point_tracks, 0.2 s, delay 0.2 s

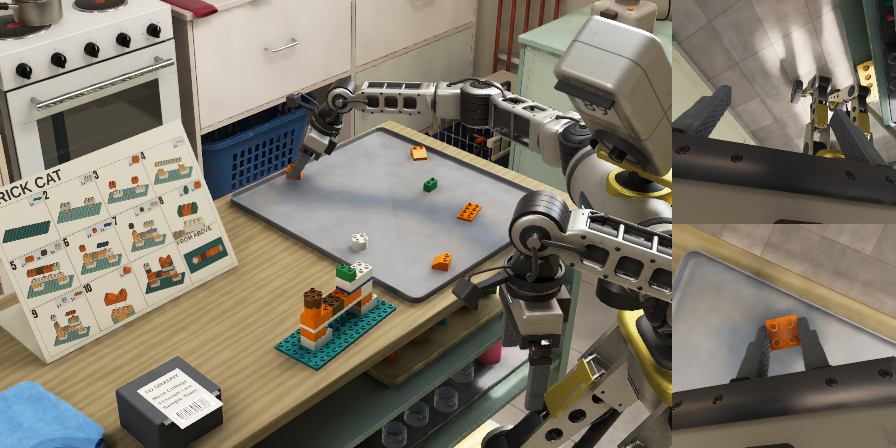R -88 -121 2191, -49 70 51, 13 -52 84, 30. L 230 178 1238, 0 85 52, -9 -52 85, 110. Base. Camera 1081, 0 -85 -52
0: (321.4, 126.7, 2.129)
1: (292.8, 173.5, 2.169)
2: (296.5, 162.5, 2.212)
10: (530.6, 287.1, 1.175)
11: (508.3, 334.3, 1.293)
12: (534.1, 402.0, 1.182)
base: (0.000, 0.000, 0.000)

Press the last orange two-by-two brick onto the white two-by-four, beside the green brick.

0: (329.0, 121.9, 2.058)
1: (300.6, 169.0, 2.103)
2: (300.8, 164.4, 2.121)
10: (530.7, 287.2, 1.175)
11: (508.4, 334.4, 1.293)
12: (534.2, 402.1, 1.182)
